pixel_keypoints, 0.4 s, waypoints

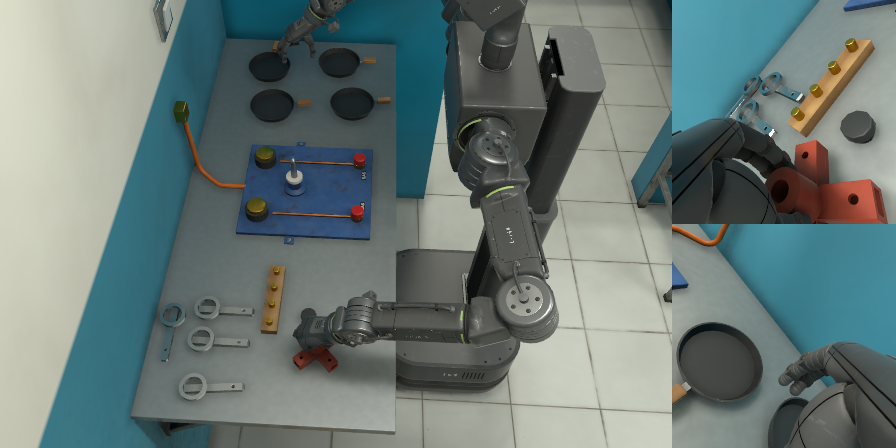R -106 -474 1789, 0 59 81, -98 16 -13, 68, tips 13 -1 105, 20 80 105, 5 80 105, -8 34 55, -18 33 50. L -40 246 1327, -1 59 80, 95 26 -18, 27, tips 12 -20 104, 20 -59 105, 5 -59 105, -8 -34 51, -18 -33 45. Base. Camera 1279, 0 -59 -81

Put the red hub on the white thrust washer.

R460195500475246500447252501t500500500i500500500m500500500r500500500l500500500 L470555531480602529466597527t503472490i498514496m500513495r500499498l500499498 B500500500
